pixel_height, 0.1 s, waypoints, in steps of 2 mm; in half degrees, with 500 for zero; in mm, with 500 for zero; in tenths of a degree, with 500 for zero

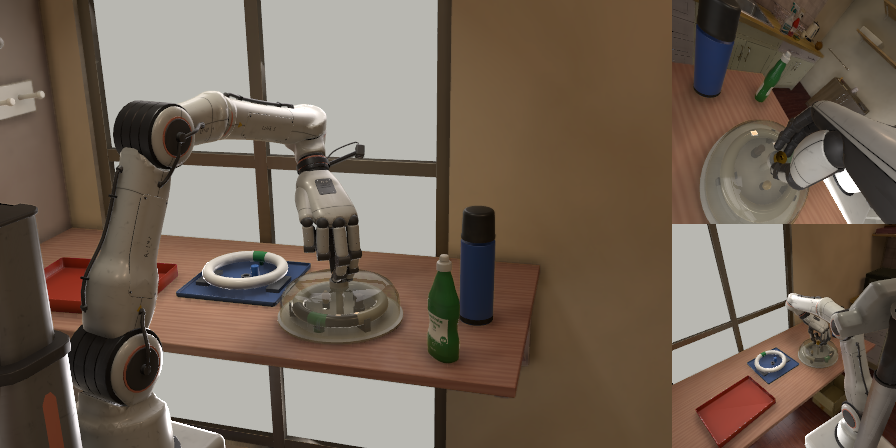R -13 562 1417, -1 100 -1, 32 -1 -95, 21, tips 22 44 177, 34 88 178, 9 86 178, -14 57 94, -30 56 84. Base. Camera 1433, -1 31 95, 100 3 0

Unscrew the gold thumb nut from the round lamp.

R338268436501449501497t500499499i500492500m500498500r500500500l500500500 B500499500
